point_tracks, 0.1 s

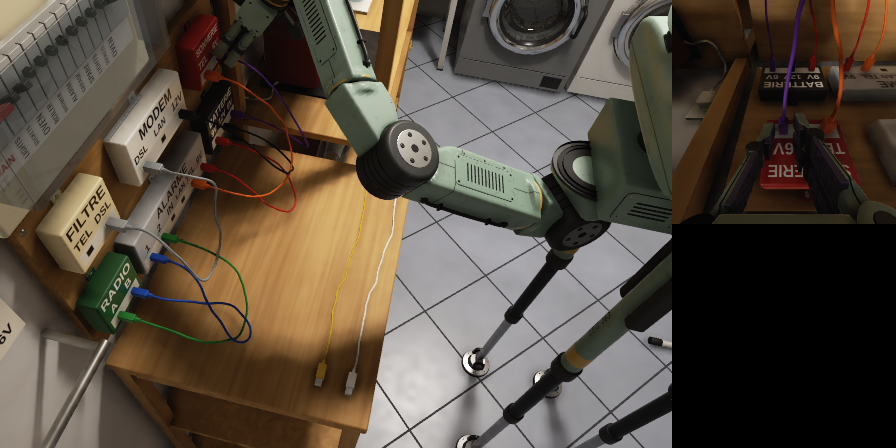R -200 -331 933, -60 38 70, -23 76 -61, 23. Base. Camera 873, 6 -61 -79
0: (260.7, 4.3, 0.849)
1: (233.0, 41.8, 0.946)
2: (224.8, 54.3, 0.920)
base: (0.000, 0.000, 0.000)

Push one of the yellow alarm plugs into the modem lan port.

0: (263.0, 2.4, 0.846)
1: (235.0, 40.2, 0.943)
2: (226.8, 52.7, 0.917)
